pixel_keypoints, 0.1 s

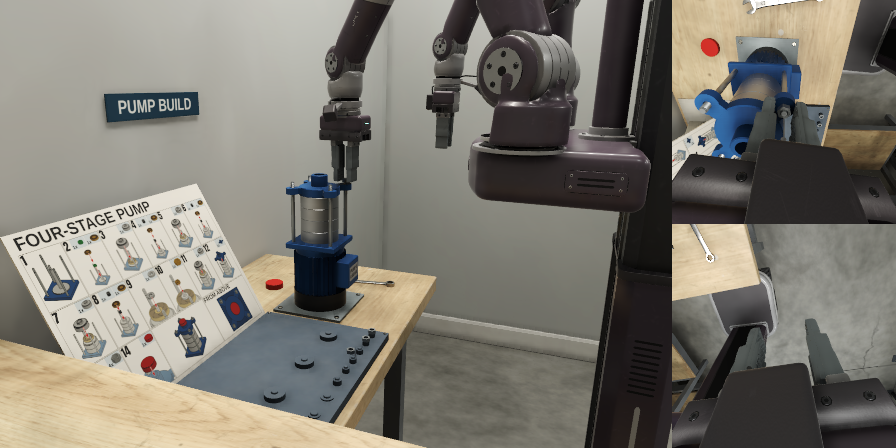R 265 -200 1293, -1 97 26, 37 -24 90, 44. L 19 -101 1092, 1 97 26, 86 12 -49, 20. Base. Camera 1180, 0 -97 -26

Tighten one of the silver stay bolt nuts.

R609302500603379500608375500 L508339501518426508499426492
